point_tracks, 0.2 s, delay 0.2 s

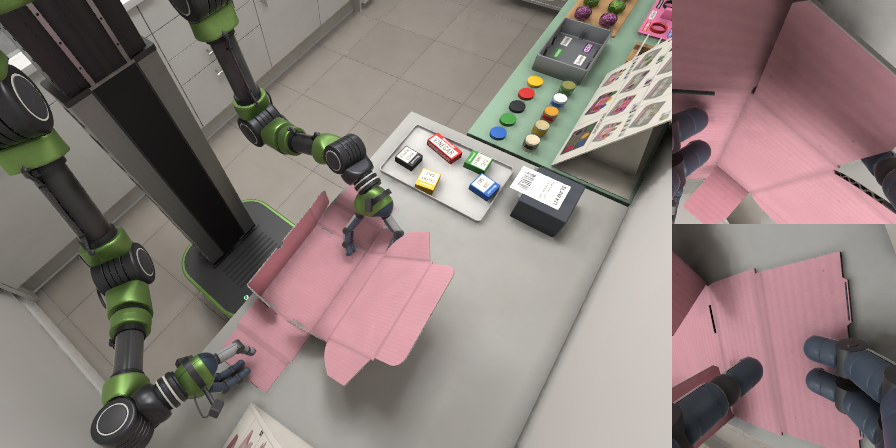R -190 285 785, 58 4 82, -44 86 27, 26, tips 0 -22 146, 12 21 147, -12 21 147. L 86 64 886, 0 97 24, 92 10 -39, 93, tips 0 56 146, 12 -54 147, -12 -54 147. Base. Camera 844, -9 -49 -87
0: (192.8, 376.3, 0.687)
1: (247.9, 351.2, 0.779)
2: (239.7, 367.9, 0.791)
3: (0.000, -0.022, 0.146)
4: (0.012, 0.021, 0.147)
5: (-0.012, 0.021, 0.147)
10: (372.6, 199.8, 0.856)
11: (394.9, 253.1, 0.864)
12: (348.9, 247.1, 0.907)
13: (0.000, 0.056, 0.146)
14: (0.012, -0.054, 0.147)
15: (-0.012, -0.054, 0.147)
base: (0.000, 0.000, 0.000)

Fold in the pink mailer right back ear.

0: (192.8, 376.2, 0.687)
1: (247.8, 351.1, 0.779)
2: (239.7, 367.7, 0.791)
3: (0.000, -0.023, 0.146)
10: (369.6, 199.1, 0.855)
11: (392.7, 252.5, 0.861)
12: (345.8, 246.8, 0.905)
13: (0.000, 0.058, 0.145)
14: (0.012, -0.055, 0.147)
15: (-0.012, -0.055, 0.147)
